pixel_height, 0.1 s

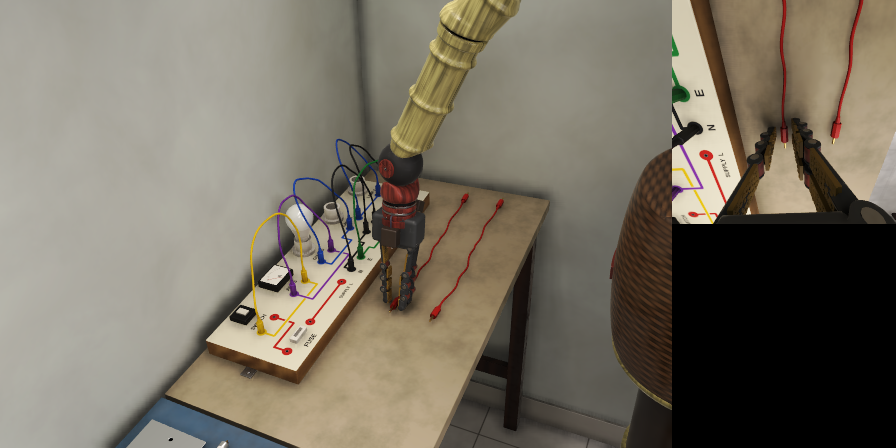R 43 854 1022, -8 99 -15, 88 0 -47, 25. Base. Camera 878, -5 55 83, 100 9 0

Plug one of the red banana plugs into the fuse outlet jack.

R396294022500500501475 B500500500
